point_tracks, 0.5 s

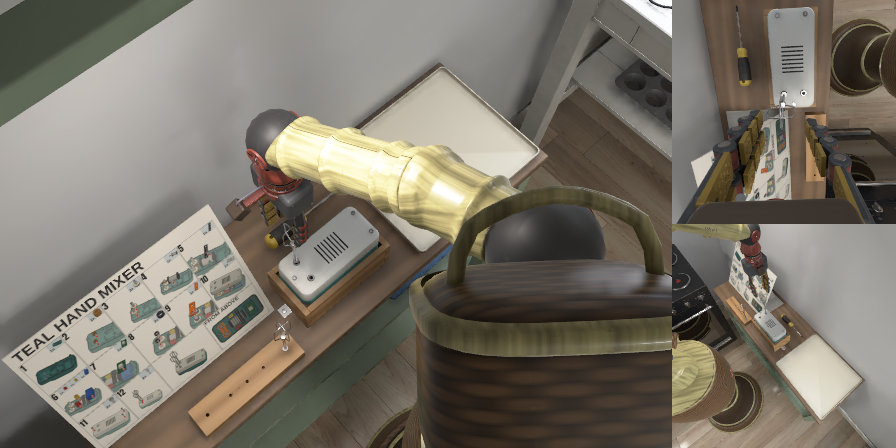R -80 2 1230, -1 41 91, 66 69 -30, 48. Base. Camera 1439, -1 -41 -91
0: (282.7, 192.0, 1.121)
1: (274.1, 210.3, 1.240)
2: (300.1, 238.2, 1.220)
base: (0.000, 0.000, 0.000)

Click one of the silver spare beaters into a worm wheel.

0: (281.2, 191.0, 1.121)
1: (280.4, 217.2, 1.235)
2: (291.2, 228.6, 1.227)
